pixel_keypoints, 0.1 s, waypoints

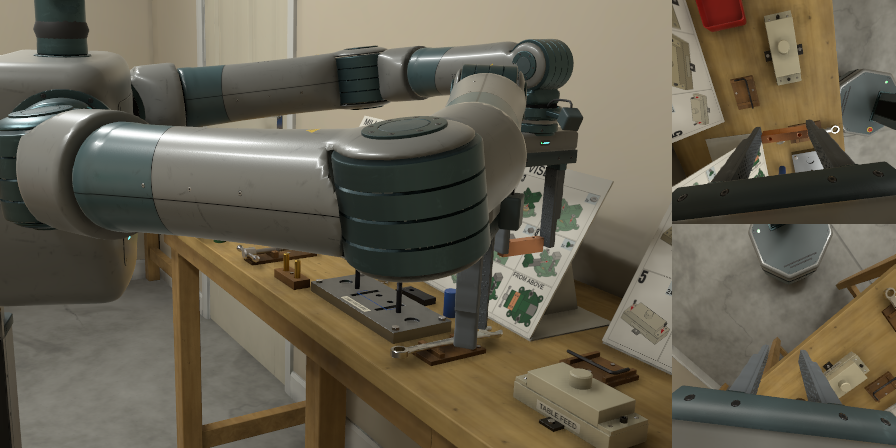R 154 117 925, -3 97 26, 35 -23 91, 52. L 281 25 1207, -3 96 26, -89 10 -45, 75. Base. Camera 535, 2 -97 -26

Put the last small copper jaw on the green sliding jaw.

R643501498629670498641637498 L694406498665530500710520497 B489518517
